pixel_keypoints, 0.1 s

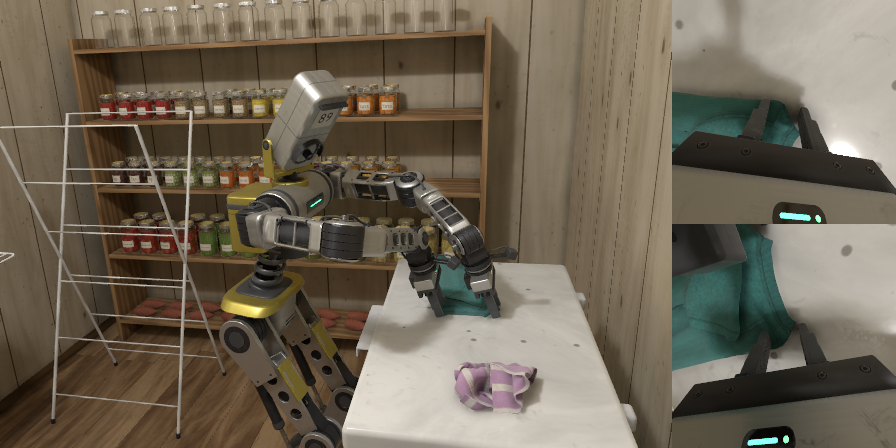R 270 214 1503, 38 84 38, -26 50 -83, 40. L 409 214 1483, 41 84 35, -25 47 -84, 41. Base. Camera 1535, -4 -95 -30

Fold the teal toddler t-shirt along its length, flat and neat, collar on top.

R587567501603614499601632503 L643567500658634500658613500 B500500500
